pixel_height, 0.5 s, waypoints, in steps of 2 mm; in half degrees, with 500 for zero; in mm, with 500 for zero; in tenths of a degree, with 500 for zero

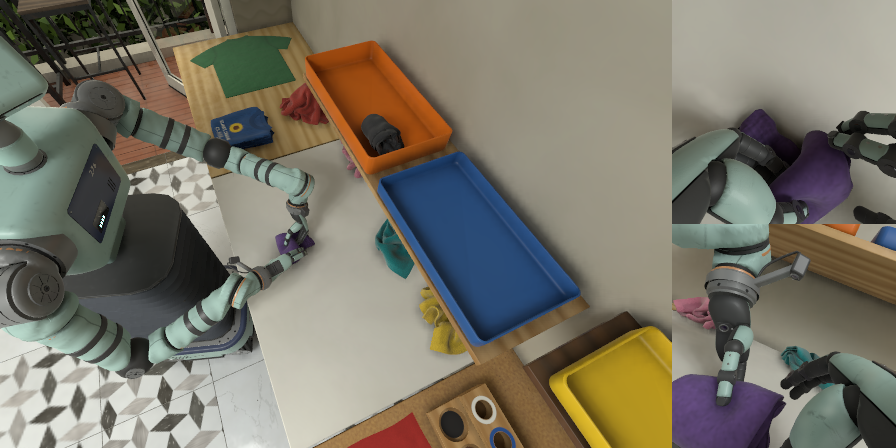R -129 863 389, 19 81 55, 86 -41 30, 74, tips 12 -4 104, 18 83 105, 4 82 105. L -137 878 441, -55 49 -67, -51 -84 -18, 11, tips 13 -28 104, 18 -52 104, 4 -53 104. Base. Camera 1696, 1 86 51, 100 -1 0

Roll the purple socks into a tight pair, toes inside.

R290256407499500502493t500506501i499497501m500498500 L288243409500500500489t501486495i500507498m500503499
